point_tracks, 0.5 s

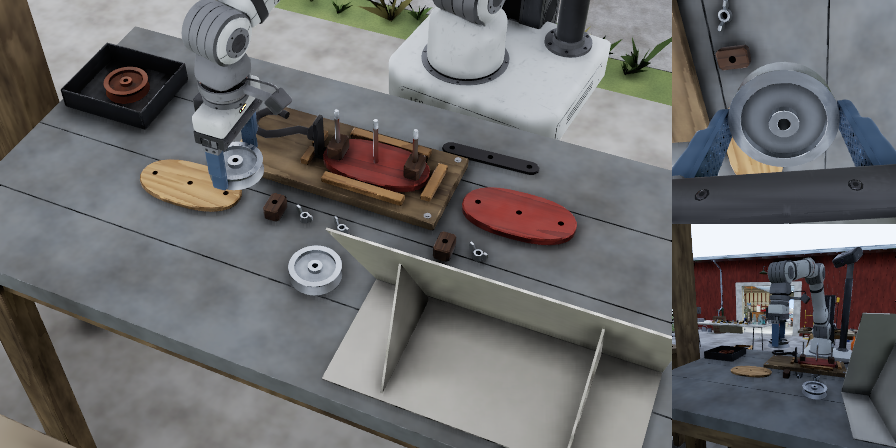R -145 -91 1386, 3 68 73, -41 67 -61, 79. Base. Camera 1932, -4 -68 -73
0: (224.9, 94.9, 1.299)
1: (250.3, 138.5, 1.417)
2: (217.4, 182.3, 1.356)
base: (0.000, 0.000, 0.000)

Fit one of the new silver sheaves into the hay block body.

0: (303.0, 61.3, 1.337)
1: (319.5, 108.4, 1.452)
2: (294.9, 145.0, 1.398)
